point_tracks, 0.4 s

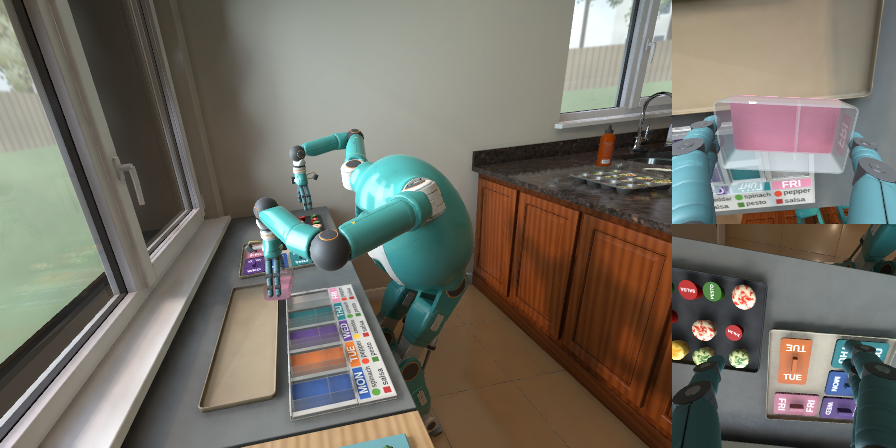R -152 -98 1545, 9 94 34, 34 29 -89, 126, tips 0 -75 146, 12 74 147, -12 74 147. L -183 176 1036, 9 93 35, 0 -35 94, 126, tips 0 77 144, 12 -75 146, -12 -75 146. Base. Camera 604, -9 -94 -34
0: (299.8, 177.4, 1.505)
1: (299.3, 198.8, 1.610)
2: (307.2, 206.0, 1.480)
3: (0.000, -0.075, 0.146)
4: (0.012, 0.074, 0.147)
5: (-0.012, 0.074, 0.147)
10: (271.8, 243.8, 0.994)
11: (281.1, 267.1, 1.104)
12: (273.8, 290.7, 0.967)
13: (0.000, 0.077, 0.144)
14: (0.012, -0.075, 0.146)
15: (-0.012, -0.075, 0.146)
base: (0.000, 0.000, 0.000)

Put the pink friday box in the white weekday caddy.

0: (299.8, 177.4, 1.504)
1: (299.3, 198.8, 1.610)
2: (307.2, 206.0, 1.480)
10: (281.6, 242.4, 0.999)
11: (299.5, 266.4, 1.098)
12: (273.4, 287.7, 0.985)
13: (0.000, 0.067, 0.148)
14: (0.012, -0.067, 0.149)
15: (-0.012, -0.068, 0.148)
